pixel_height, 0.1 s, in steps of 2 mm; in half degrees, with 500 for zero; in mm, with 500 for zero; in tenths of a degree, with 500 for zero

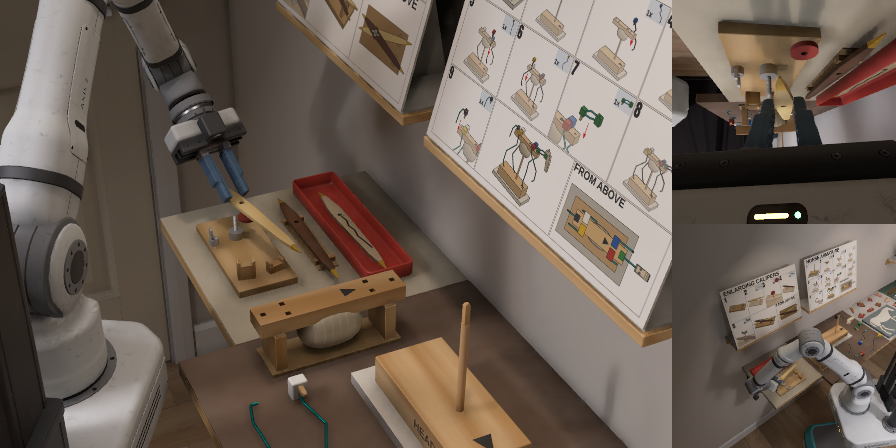R -162 869 1452, 46 64 -62, 80 1 60, 19. Base. Camera 1802, 0 54 84, 100 1 0

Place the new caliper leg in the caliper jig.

R228193467500499501481 B500500500
